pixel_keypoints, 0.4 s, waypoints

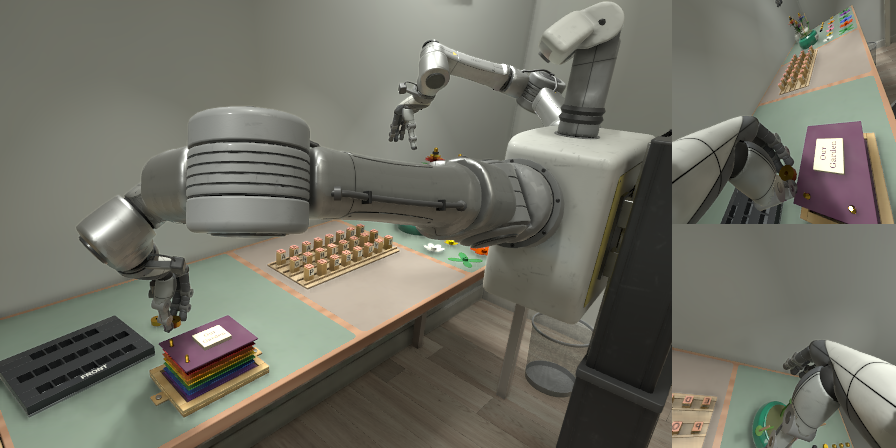R 198 -247 1356, -5 93 36, -31 -36 88, 104, tips 9 -10 133, 25 112 135, 7 113 135, -11 113 131. L -286 166 801, -5 93 36, -12 35 -93, 18, tips 16 -32 134, 26 -66 135, 7 -66 135, -11 -47 60. Base. Camera 569, 5 -93 -36

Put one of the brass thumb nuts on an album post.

R569314500 L319554464324654474328643458t500490497i499506498m500504498r500501500 B500500500
